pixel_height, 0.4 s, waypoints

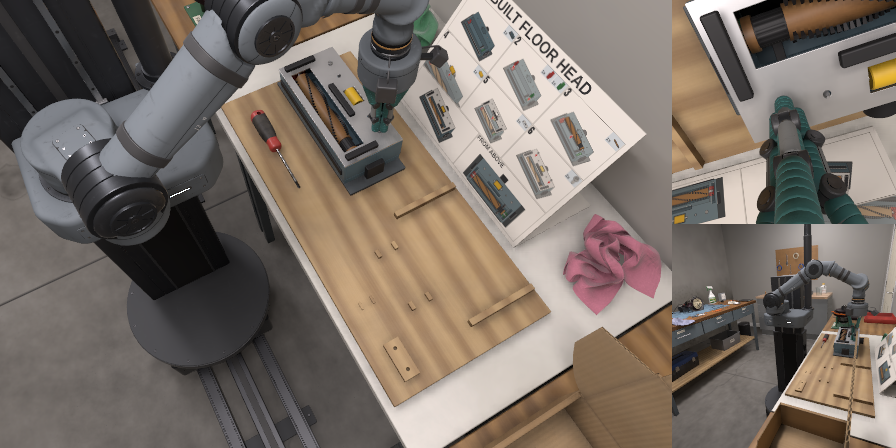R 83 790 610, -1 100 0, -81 -1 58, 2. Base. Camera 894, 0 89 45, 100 0 0

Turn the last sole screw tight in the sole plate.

R379125101501426500498 B500500500
